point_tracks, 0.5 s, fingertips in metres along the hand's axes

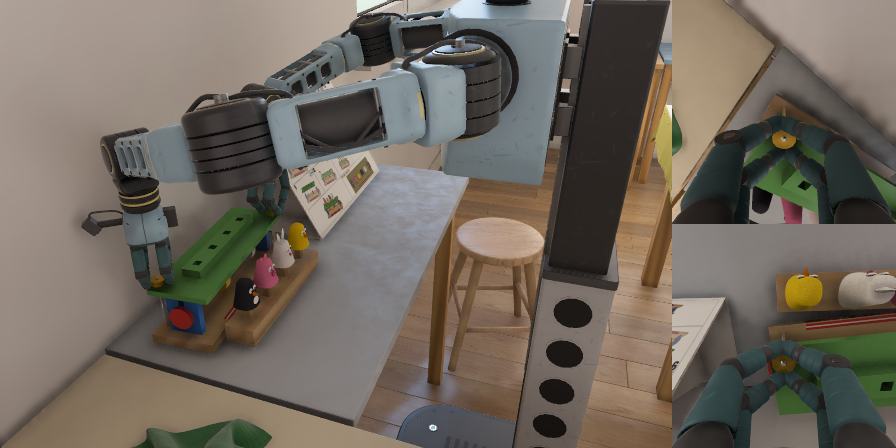R -135 -32 1150, 2 88 47, -38 44 -81, 0, tips 19 -5 129, 19 3 129, -19 5 129, -19 -3 128. L -299 89 932, 3 88 47, -28 -45 85, 0, tips 19 3 127, 19 -7 130, -19 -5 129, -19 7 130. Base. Camera 631, -3 -88 -47
0: (265.0, 152.6, 1.094)
1: (272.0, 205.5, 1.158)
2: (267.4, 209.5, 1.142)
3 thumb: (0.019, -0.005, 0.129)
4 index: (0.019, 0.003, 0.129)
5 middle: (-0.019, 0.005, 0.129)
6 ring: (-0.019, -0.003, 0.128)
10: (142.3, 212.4, 0.876)
11: (156.3, 273.2, 0.941)
12: (156.4, 279.5, 0.924)
13 thumb: (0.019, 0.003, 0.127)
14 index: (0.019, -0.007, 0.130)
15 middle: (-0.019, -0.005, 0.129)
16 ring: (-0.019, 0.007, 0.130)
base: (0.000, 0.000, 0.000)

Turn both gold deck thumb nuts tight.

0: (264.7, 152.3, 1.093)
1: (273.6, 203.6, 1.163)
2: (265.4, 210.8, 1.135)
3 thumb: (0.019, -0.015, 0.131)
4 index: (0.019, 0.016, 0.131)
5 middle: (-0.019, 0.016, 0.131)
6 ring: (-0.019, -0.016, 0.130)
10: (142.5, 212.2, 0.876)
11: (156.5, 270.5, 0.948)
12: (156.6, 281.8, 0.918)
13 thumb: (0.019, 0.016, 0.131)
14 index: (0.019, -0.016, 0.131)
15 middle: (-0.019, -0.016, 0.131)
16 ring: (-0.019, 0.015, 0.131)
base: (0.000, 0.000, -0.001)
